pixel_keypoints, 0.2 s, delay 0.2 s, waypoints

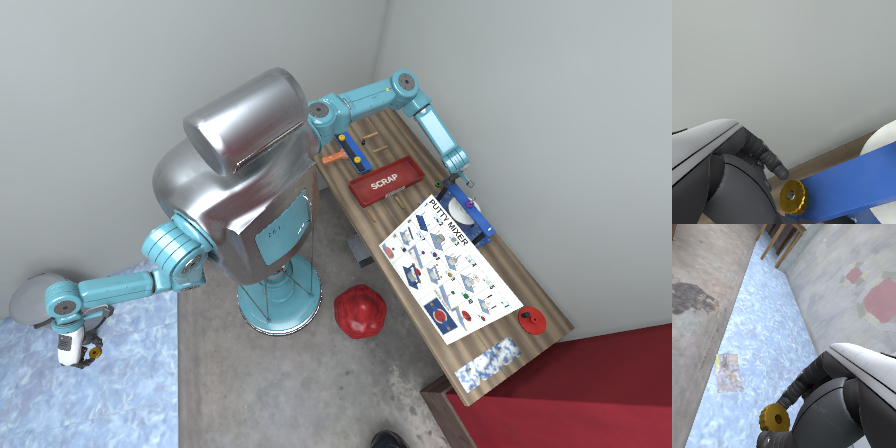R -684 364 882, -8 45 89, -22 86 -46, 13, tips 16 27 124, 15 65 125, 7 45 63. L 446 -171 1201, -7 47 88, -66 64 -39, 30, tips 15 -16 125, 15 -78 125, 6 -44 74. Base. Camera 1107, 8 -46 -88

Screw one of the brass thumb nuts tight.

R230683500261685497257695503t502515496i502486496m500500500 L627403500611437502616429498t500496500i500504500m500500500 B500500500
